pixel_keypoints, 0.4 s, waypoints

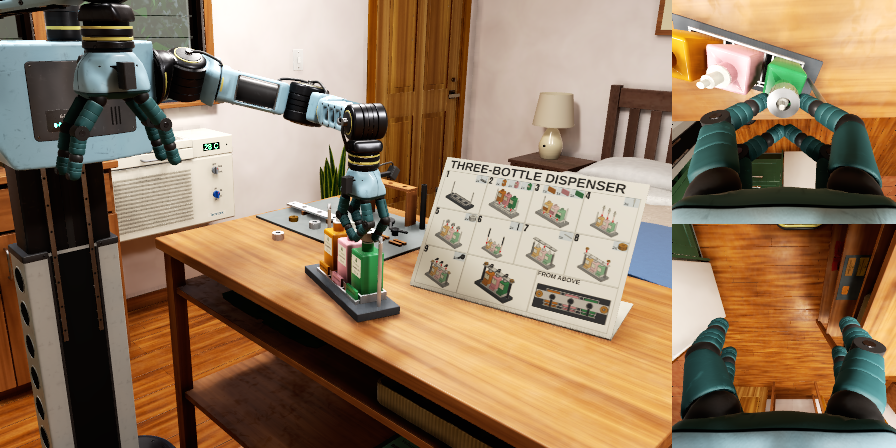R -276 -82 789, -1 95 31, 74 -20 64, 112, tips 19 -66 131, 19 66 131, -19 66 131, -19 -66 131. L 50 20 1208, -2 94 33, 63 26 -73, 25, tips 19 20 130, 19 -21 131, -19 -5 126, -19 6 126. Base. Camera 548, 1 -95 -31

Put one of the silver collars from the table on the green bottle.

R275258500233413500332393500 L526434503529526507519519498t500482493i500531486m500513493r500487493 B500500500
